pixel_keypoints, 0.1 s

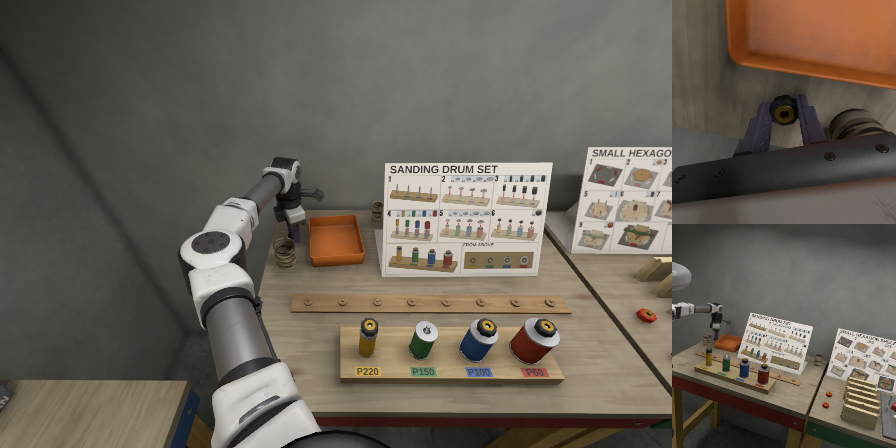R -128 32 894, 1 75 66, 47 58 -67, 29. Base. Head 0 41. Camera 633, 0 -75 -66

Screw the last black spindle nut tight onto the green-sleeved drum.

R453465493456508484458515505 B500500500 E500500
